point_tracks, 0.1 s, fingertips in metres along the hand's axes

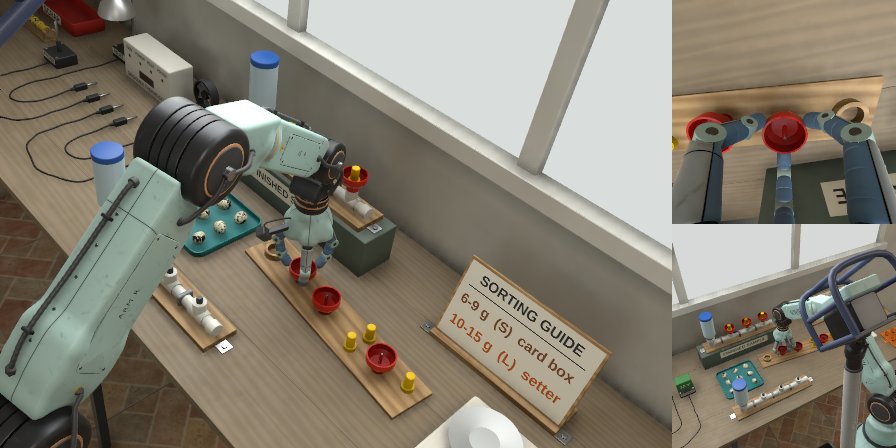R -61 80 1269, -12 75 65, -2 -65 76, 50, tips 0 -32 147, 29 17 147, -29 17 147. Base. Camera 927, 12 -76 -64
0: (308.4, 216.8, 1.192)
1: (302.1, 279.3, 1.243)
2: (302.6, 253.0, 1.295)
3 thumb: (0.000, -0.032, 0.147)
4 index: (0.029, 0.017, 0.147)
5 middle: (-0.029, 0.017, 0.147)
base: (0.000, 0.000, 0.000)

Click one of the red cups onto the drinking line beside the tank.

0: (308.2, 216.6, 1.191)
1: (302.2, 276.0, 1.249)
2: (302.5, 255.9, 1.289)
3 thumb: (0.000, -0.023, 0.144)
4 index: (0.018, 0.010, 0.143)
5 middle: (-0.018, 0.011, 0.143)
